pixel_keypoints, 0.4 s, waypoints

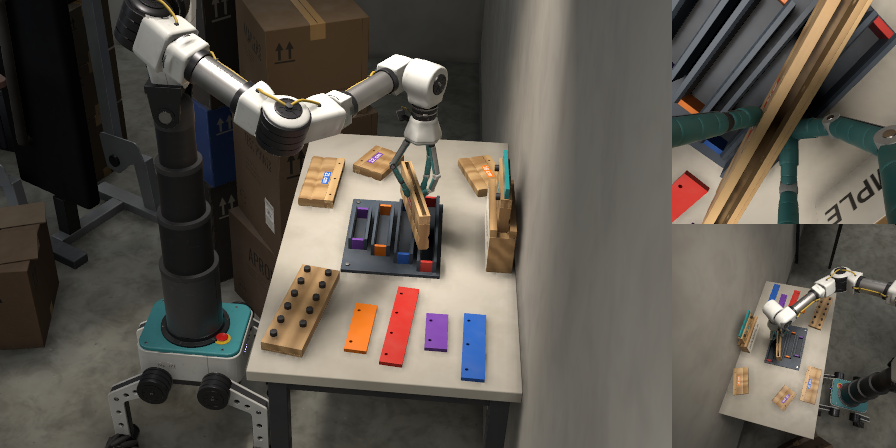R 196 -74 2295, 0 83 56, 100 -4 7, 15, tips 0 -25 199, 6 7 196, -4 7 196. Base. Camera 1381, 0 -82 -57

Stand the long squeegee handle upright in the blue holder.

R601388501593455501602455499t500518494i488489494m510487494 B500500500
